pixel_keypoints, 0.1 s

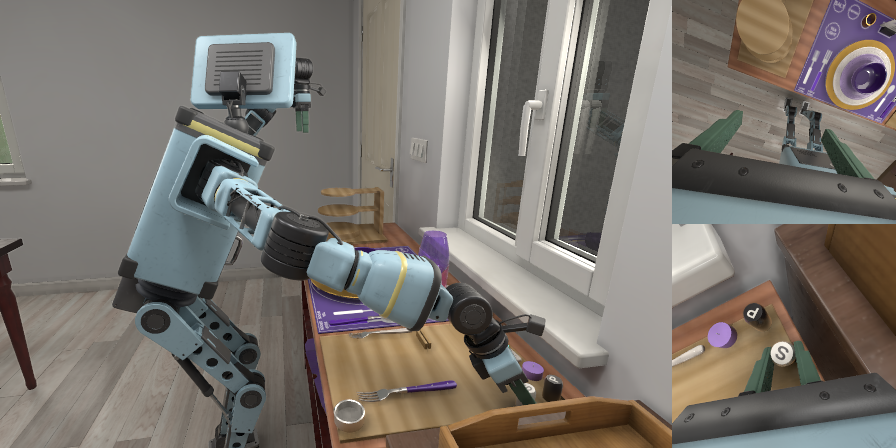R 340 308 666, 58 79 17, -10 29 -95, 29. L -125 -354 1374, 1 96 28, 28 27 -92, 110. Base. Camera 524, -1 -96 -29

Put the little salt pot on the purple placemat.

R654664494684727488692749502
